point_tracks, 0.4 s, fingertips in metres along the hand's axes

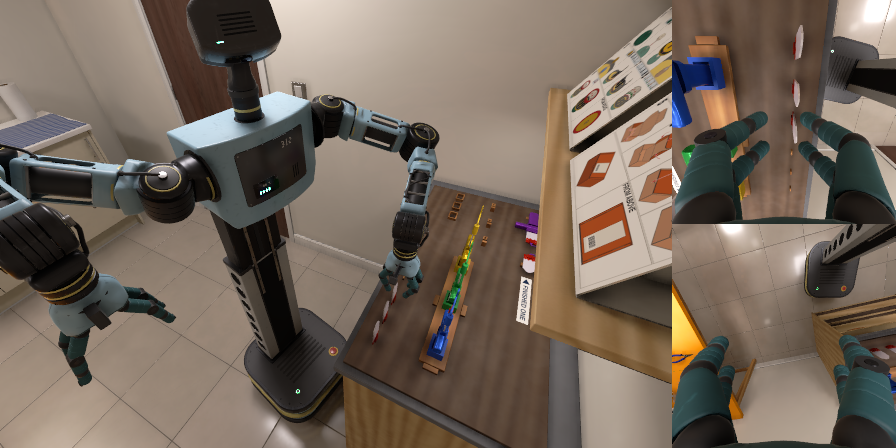R -343 184 498, 3 75 66, 65 -52 55, 112, tips 19 -66 131, 19 66 131, -19 66 131, -19 -66 131. L 176 172 858, 4 75 67, -88 -29 38, 33, tips 19 24 131, 19 -25 131, -19 -24 131, -19 25 131. Base. Camera 1725, -3 -75 -66
0: (80.1, 292.4, 0.419)
1: (77.8, 368.5, 0.462)
2: (162.3, 309.5, 0.535)
3 thumb: (0.019, -0.066, 0.131)
4 index: (0.019, 0.066, 0.131)
5 middle: (-0.019, 0.066, 0.131)
6 ring: (-0.019, -0.066, 0.131)
10: (403.1, 255.7, 0.779)
11: (389.4, 281.2, 0.868)
12: (407.4, 288.2, 0.849)
13 thumb: (0.019, 0.024, 0.131)
14 index: (0.019, -0.025, 0.131)
15 middle: (-0.019, -0.024, 0.131)
16 ring: (-0.019, 0.025, 0.131)
base: (0.000, 0.000, 0.000)

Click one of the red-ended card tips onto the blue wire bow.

0: (79.4, 293.0, 0.419)
1: (77.3, 369.1, 0.462)
2: (161.9, 310.0, 0.534)
10: (382.8, 283.0, 0.763)
11: (370.9, 306.6, 0.852)
12: (388.9, 314.3, 0.832)
13 thumb: (0.019, 0.025, 0.131)
15 middle: (-0.019, -0.025, 0.132)
